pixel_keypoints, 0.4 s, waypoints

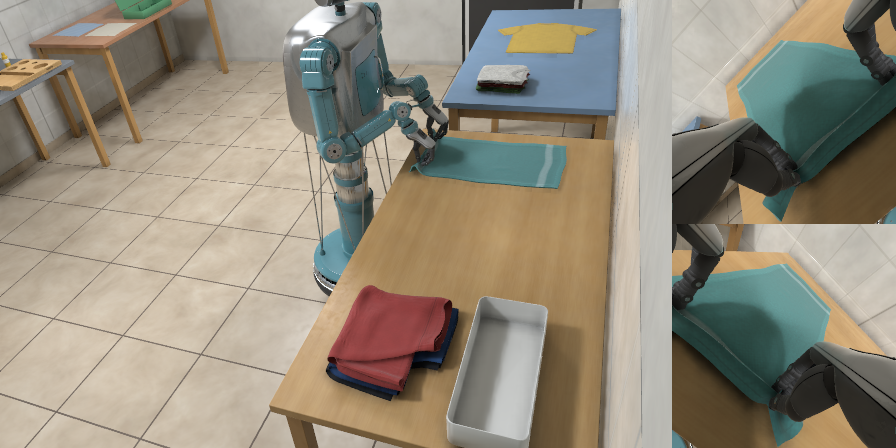R 326 -237 2207, -2 77 64, 92 26 -28, 1, tips 15 35 124, 22 51 126, 5 52 124. L 396 -345 2341, -2 77 64, -92 -26 28, 1, tips 16 -34 125, 21 -49 125, 6 -51 124. Base. Camera 1971, -13 -80 -58

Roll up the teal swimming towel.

R600364492588401494590403496t505535483i497478489m500491495 L611330492600366494602368496t504463483i497523488m499509495 B500501500
